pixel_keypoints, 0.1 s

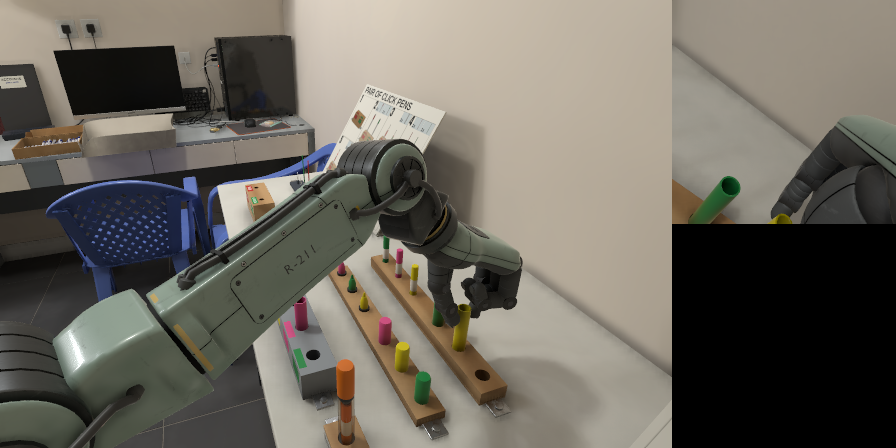R 175 117 559, 10 87 48, 94 -23 24, 5, tips 19 37 149, 22 71 151, 8 52 89, -13 49 80. Camera 450, -2 -89 -45

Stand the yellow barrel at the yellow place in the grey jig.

R633515500620631501633624499t501505498i501494497m500500500r500500498
